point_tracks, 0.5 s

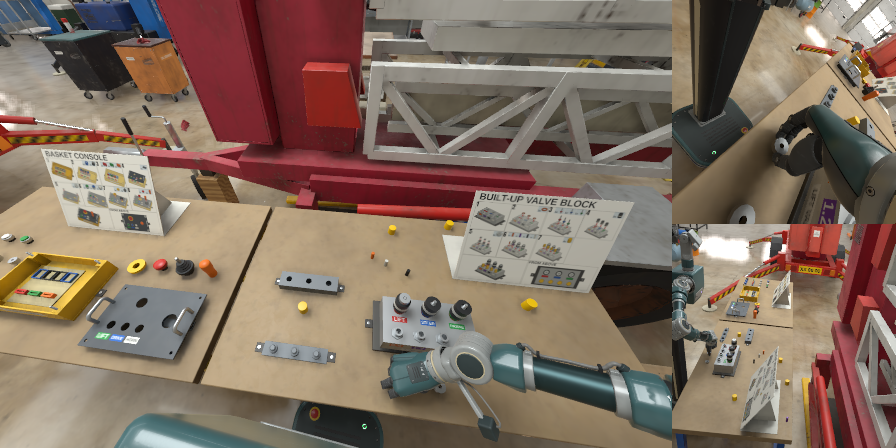R 161 402 554, 0 65 76, -99 12 -10, 20, tips 15 30 125, 24 65 126, 6 64 125, -10 40 63, -21 39 57. Base. Camera 699, 0 -66 -76
0: (412.9, 379.9, 0.463)
1: (407.7, 383.8, 0.556)
2: (392.4, 387.0, 0.552)
3: (0.015, 0.030, 0.125)
4: (0.024, 0.065, 0.126)
5: (0.006, 0.064, 0.125)
6: (-0.010, 0.040, 0.063)
7: (-0.021, 0.039, 0.057)
base: (0.000, 0.000, 0.000)

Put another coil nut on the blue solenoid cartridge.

0: (429.5, 354.1, 0.428)
1: (417.4, 362.8, 0.522)
2: (407.9, 366.2, 0.517)
3: (0.016, 0.044, 0.121)
4: (0.023, 0.056, 0.124)
5: (0.006, 0.060, 0.123)
6: (-0.010, 0.040, 0.058)
7: (-0.021, 0.040, 0.053)
